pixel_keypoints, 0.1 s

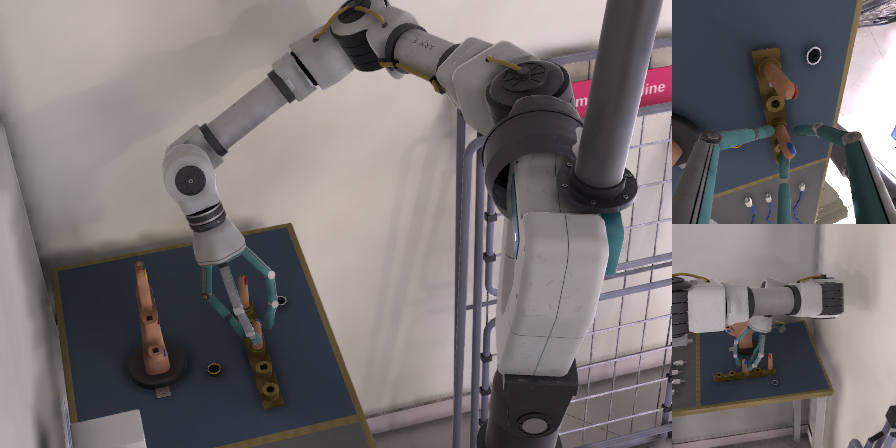R -133 175 1734, 32 87 38, 85 -10 -51, 32, tips 0 -23 199, 19 11 199, -20 12 200. Base. Camera 1357, 0 -73 -68

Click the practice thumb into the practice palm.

R400570490406660494433656504t500501500i501500500m500500500
